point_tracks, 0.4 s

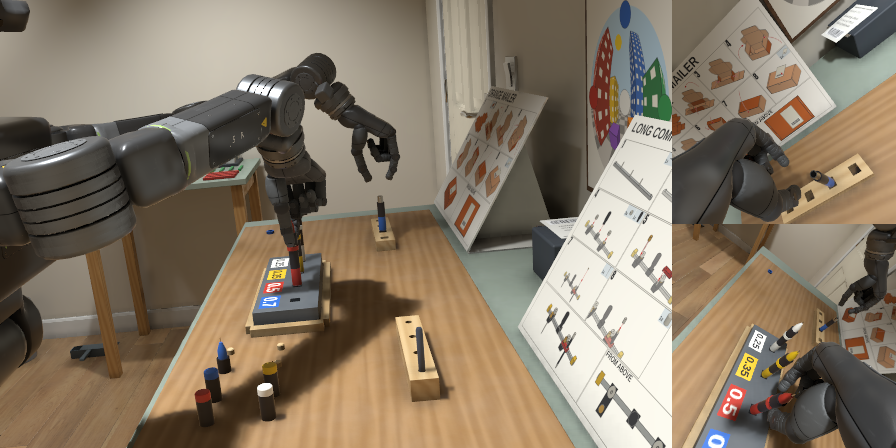R -65 14 1002, 10 97 24, 14 -25 96, 12, tips 15 28 124, 15 66 126, 6 43 74, -10 40 65, -22 39 59. L 81 -96 1305, 10 96 24, -99 10 2, 13, tips 15 -27 124, 15 -67 125, 7 -43 74, -10 -40 66, -21 -39 59. Base. Camera 371, -10 -97 -24
0: (281.5, 151.9, 0.974)
1: (288.5, 235.5, 0.987)
2: (292.9, 229.8, 1.018)
3: (0.015, 0.028, 0.124)
4: (0.015, 0.066, 0.126)
5: (0.006, 0.043, 0.074)
6: (-0.010, 0.040, 0.065)
7: (-0.022, 0.039, 0.059)
10: (372.0, 110.2, 1.276)
11: (368.8, 173.9, 1.306)
12: (386.1, 172.2, 1.305)
13: (0.015, -0.027, 0.124)
14: (0.015, -0.067, 0.125)
15: (0.007, -0.043, 0.074)
16: (-0.010, -0.040, 0.066)
17: (-0.021, -0.039, 0.059)
base: (0.000, 0.000, 0.000)

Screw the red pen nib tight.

0: (280.9, 152.2, 0.975)
1: (296.0, 234.5, 0.991)
2: (285.2, 231.0, 1.017)
3: (0.015, 0.027, 0.124)
4: (0.014, 0.066, 0.126)
5: (0.006, 0.044, 0.073)
6: (-0.010, 0.040, 0.066)
10: (372.1, 110.7, 1.277)
11: (368.9, 174.4, 1.307)
12: (386.1, 172.6, 1.306)
14: (0.015, -0.066, 0.125)
15: (0.007, -0.044, 0.074)
16: (-0.010, -0.040, 0.065)
17: (-0.021, -0.040, 0.059)
